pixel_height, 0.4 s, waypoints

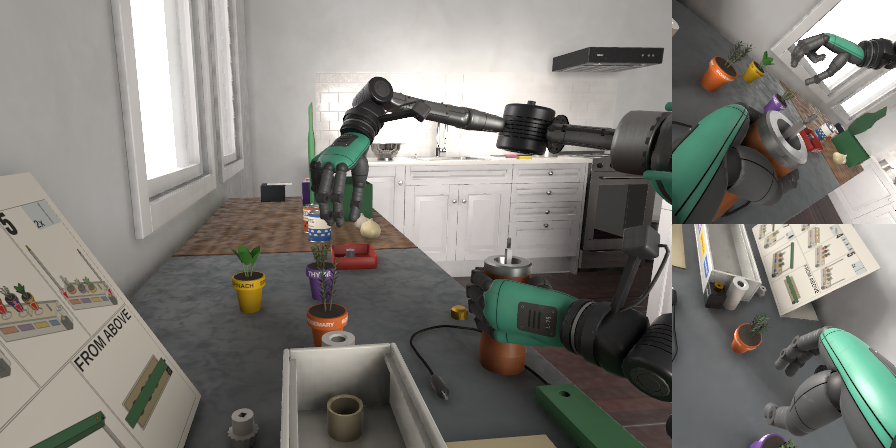R 13 127 694, -3 100 -3, -55 -5 -83, 39, tips 15 20 124, 24 74 126, 6 74 125, -10 40 66, -21 39 60. L 220 193 572, 11 4 99, 99 0 -11, 9, tips 16 -33 122, 21 -62 124, 4 -53 123, -12 -59 122, -27 -65 109. Base. Camera 299, 0 20 98, 100 1 0

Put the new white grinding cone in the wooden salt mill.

R338228176499466500501t500500500i500500500m500500500r500500500l500500500 L496278104500500499491t500484495i500506499m500500500r500499500l500504500
